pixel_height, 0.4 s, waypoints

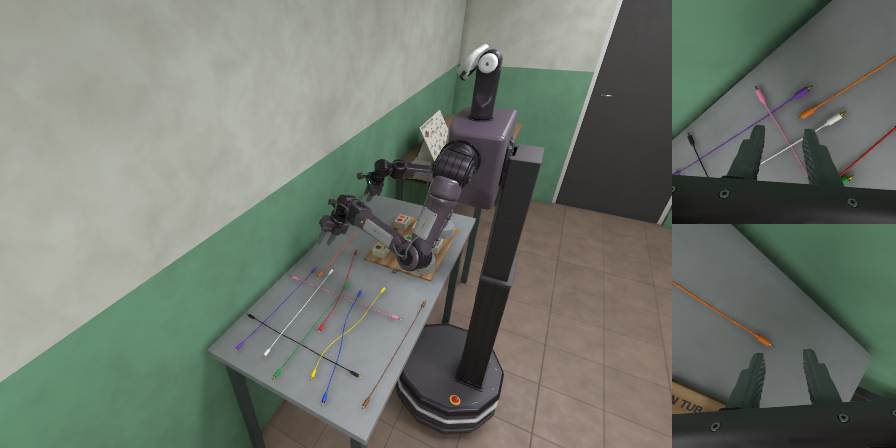R 119 914 1611, -28 88 37, -17 -43 89, 36. L -87 913 1238, -47 88 4, 84 43 33, 36. Base. Camera 1095, -2 56 83, 100 4 0

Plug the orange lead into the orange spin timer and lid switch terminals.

R365198151523463453500 L320246152448537493500 B500499500
